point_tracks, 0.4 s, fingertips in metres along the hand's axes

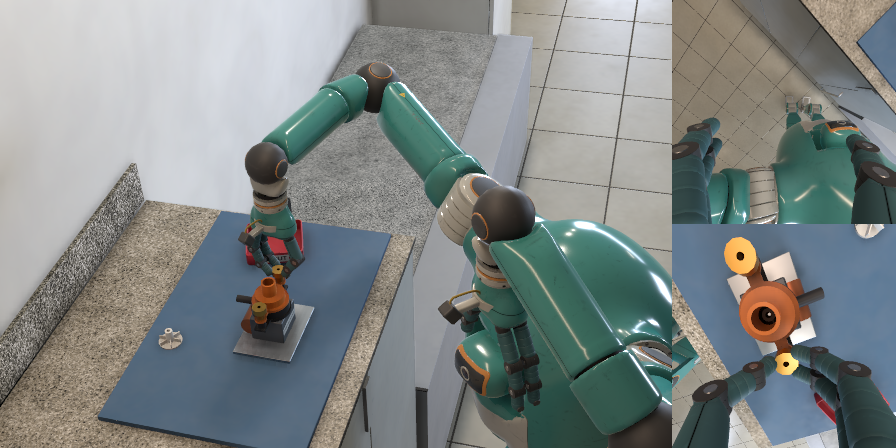R -105 80 1913, 6 78 62, -82 -32 47, 14, tips 0 -16 144, 12 15 146, -12 15 146. L 207 175 1353, 6 78 62, -40 -55 73, 126, tips 0 75 145, 12 -74 147, -12 -74 147. Base. Camera 2288, -6 -78 -62
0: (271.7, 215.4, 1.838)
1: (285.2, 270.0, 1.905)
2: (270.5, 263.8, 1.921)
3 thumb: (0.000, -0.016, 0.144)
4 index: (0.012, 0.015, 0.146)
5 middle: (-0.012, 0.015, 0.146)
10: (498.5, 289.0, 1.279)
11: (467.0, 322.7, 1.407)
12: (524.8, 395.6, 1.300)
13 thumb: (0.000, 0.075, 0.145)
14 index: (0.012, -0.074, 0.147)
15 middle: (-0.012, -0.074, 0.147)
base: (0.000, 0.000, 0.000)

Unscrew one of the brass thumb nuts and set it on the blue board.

0: (271.1, 214.5, 1.838)
1: (282.6, 264.8, 1.915)
2: (272.0, 267.3, 1.911)
3 thumb: (0.000, 0.002, 0.136)
4 index: (0.012, 0.002, 0.141)
5 middle: (-0.012, 0.001, 0.140)
10: (498.3, 288.9, 1.279)
11: (466.9, 322.6, 1.407)
12: (524.7, 395.5, 1.300)
